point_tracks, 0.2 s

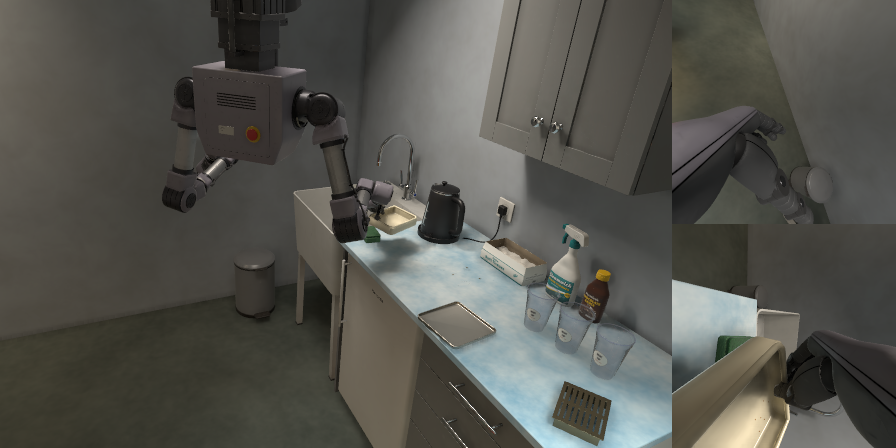R 181 -48 1926, 52 37 77, -75 -23 61, 0, tips 15 42 124, 21 56 126, 5 54 124, -11 48 122, -28 49 109. L -530 -224 2049, 14 18 97, 84 -54 -2, 96, tips 15 12 123, 26 -105 124, 5 -106 125, -16 -106 122, -40 -102 103. Base. Camera 914, 5 -90 -43
0: (366.2, 198.8, 1.833)
1: (382.1, 211.6, 1.920)
2: (378.0, 210.6, 1.932)
3: (0.015, 0.042, 0.124)
4: (0.021, 0.056, 0.126)
5: (0.005, 0.054, 0.124)
6: (-0.011, 0.048, 0.122)
7: (-0.028, 0.049, 0.109)
10: (199.6, 162.2, 1.932)
11: (222.6, 163.3, 2.048)
12: (199.9, 178.0, 2.051)
13: (0.015, 0.012, 0.123)
14: (0.026, -0.105, 0.124)
15: (0.005, -0.106, 0.125)
16: (-0.016, -0.106, 0.122)
17: (-0.040, -0.102, 0.103)
base: (0.000, 0.000, 0.000)

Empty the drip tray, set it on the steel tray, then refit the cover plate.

0: (366.1, 198.6, 1.834)
1: (382.1, 211.4, 1.920)
2: (378.0, 210.4, 1.933)
3: (0.019, 0.076, 0.105)
4: (0.019, 0.034, 0.116)
5: (0.005, 0.043, 0.119)
7: (-0.029, 0.050, 0.109)
10: (199.6, 162.0, 1.933)
11: (222.6, 163.2, 2.048)
12: (200.0, 177.9, 2.051)
base: (-0.047, -0.044, -0.048)
